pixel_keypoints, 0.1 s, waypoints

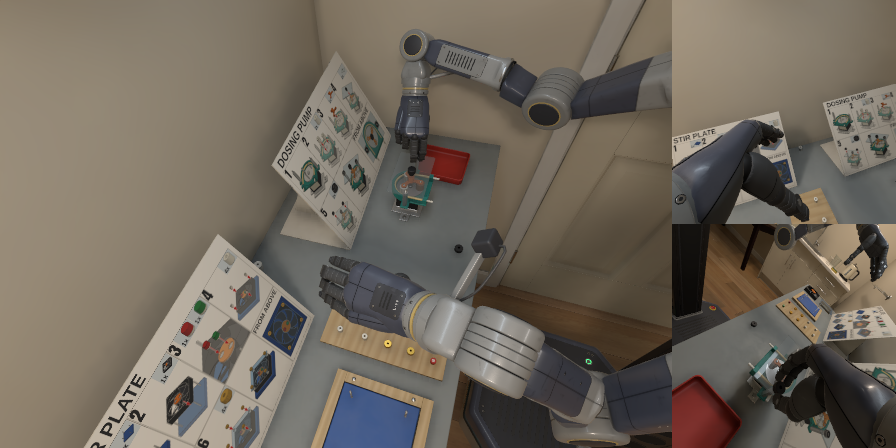R 199 -177 977, 9 59 81, -14 81 -57, 16, tips 14 32 124, 24 63 125, 6 63 125, -10 42 56, -22 42 51. L 50 80 591, -2 5 100, 94 33 1, 96, tips 15 12 123, 21 -106 124, 4 -106 125, -13 -107 122, -28 -104 102. Base. Camera 1635, -9 -59 -81

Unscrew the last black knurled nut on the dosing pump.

R583332501585384499574399502t501499500i500502500m500502500r500500500l501499500 L543593499569599500496560499 B500500500
